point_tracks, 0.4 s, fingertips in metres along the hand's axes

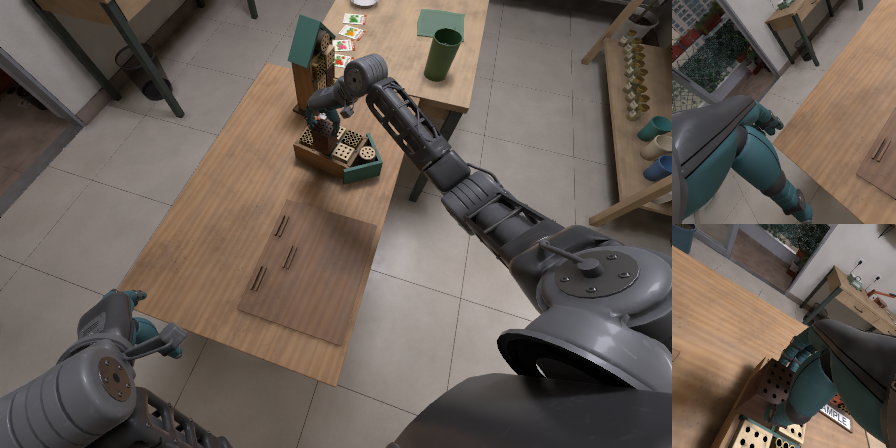R -37 -272 795, -1 41 91, -88 -43 18, 49, tips 15 10 124, 23 74 126, 6 74 126, -10 43 55. L -290 160 450, 0 42 91, 71 64 -29, 96, tips 15 12 123, 21 -106 124, 4 -106 125, -13 -107 122. Base. Camera 794, 0 -42 -91
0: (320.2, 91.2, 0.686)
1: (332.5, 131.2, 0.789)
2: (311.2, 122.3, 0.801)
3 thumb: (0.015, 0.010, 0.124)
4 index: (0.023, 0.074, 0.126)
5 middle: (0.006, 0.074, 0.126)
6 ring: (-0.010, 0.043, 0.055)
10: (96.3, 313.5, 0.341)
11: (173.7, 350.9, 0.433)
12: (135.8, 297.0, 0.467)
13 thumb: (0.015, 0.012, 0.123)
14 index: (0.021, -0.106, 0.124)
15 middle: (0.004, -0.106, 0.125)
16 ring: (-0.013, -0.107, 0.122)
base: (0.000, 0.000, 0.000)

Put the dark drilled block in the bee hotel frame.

0: (322.3, 89.4, 0.714)
1: (331.6, 127.4, 0.819)
2: (315.6, 120.5, 0.829)
3 thumb: (0.015, 0.027, 0.122)
4 index: (0.023, 0.066, 0.124)
5 middle: (0.006, 0.066, 0.123)
6 ring: (-0.010, 0.042, 0.056)
10: (96.2, 313.5, 0.341)
11: (173.6, 351.0, 0.433)
12: (135.8, 297.0, 0.467)
